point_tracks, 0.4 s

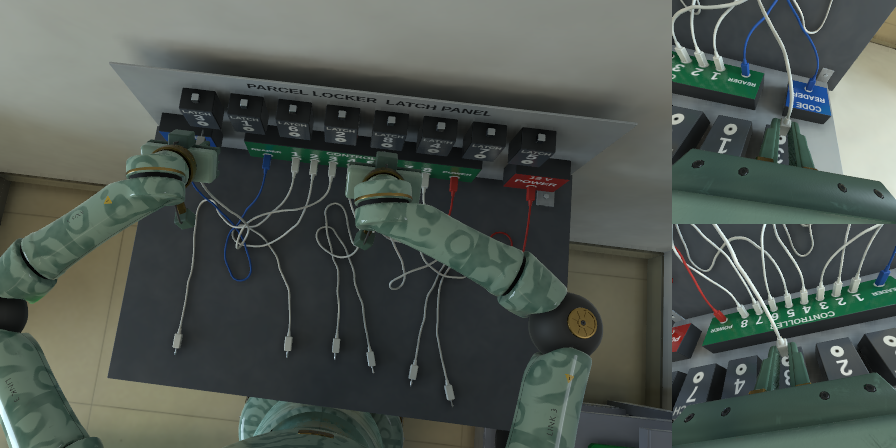R 80 -94 997, 8 -34 94, -99 -12 4, 13. L -234 -131 1009, 6 -34 94, -99 -12 2, 13. Base. Camera 1203, 0 -21 -98
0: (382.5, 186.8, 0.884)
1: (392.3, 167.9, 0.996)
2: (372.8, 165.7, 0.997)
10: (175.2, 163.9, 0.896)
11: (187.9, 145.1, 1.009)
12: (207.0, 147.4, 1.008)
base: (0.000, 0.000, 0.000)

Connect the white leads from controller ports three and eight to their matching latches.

0: (385.2, 178.5, 0.886)
1: (390.8, 160.2, 0.998)
2: (379.0, 158.8, 0.999)
10: (175.5, 155.6, 0.900)
11: (191.8, 138.1, 1.012)
12: (203.4, 139.5, 1.012)
